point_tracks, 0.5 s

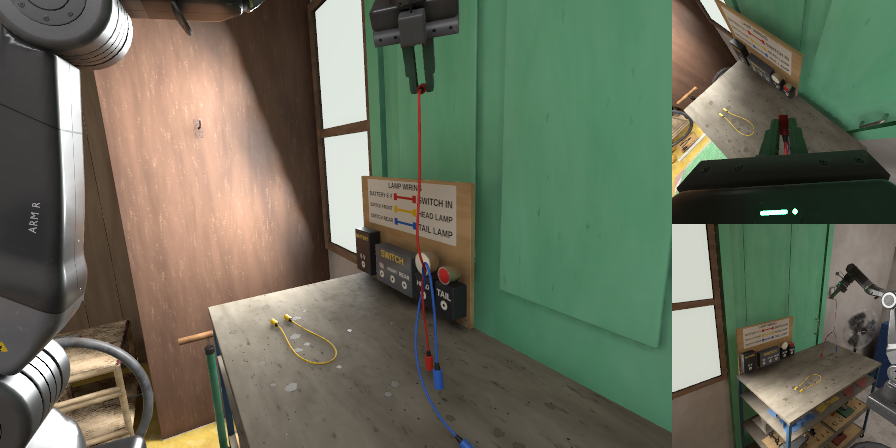R 131 -216 548, 26 65 72, 94 0 -35, 12. Base. Camera 450, -7 -98 -20
0: (412.0, -4.7, 0.462)
1: (410.0, 83.2, 0.554)
2: (431.6, 80.3, 0.543)
base: (0.000, 0.000, 0.000)

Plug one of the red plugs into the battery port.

0: (412.0, -4.8, 0.462)
1: (414.1, 82.5, 0.552)
2: (427.4, 80.7, 0.545)
